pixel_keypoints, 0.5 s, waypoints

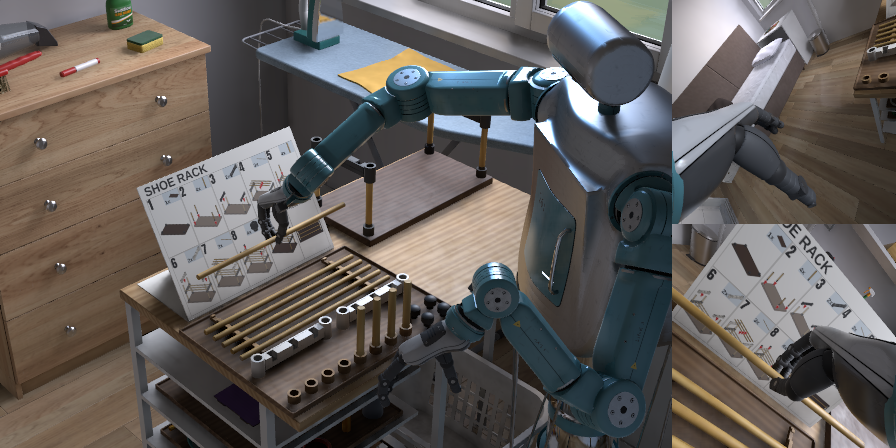R -132 25 2315, -1 85 52, -69 -38 62, 7, tips 15 34 124, 24 55 126, 7 56 125. L 135 267 1727, 0 85 52, 98 -9 15, 96, tips 15 12 123, 21 -106 124, 4 -106 125. Base. Camera 1362, 0 -85 -52

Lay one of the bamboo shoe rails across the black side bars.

R448356502452433503446428501t501515495i498491497m499492496 L586657500 B500500500
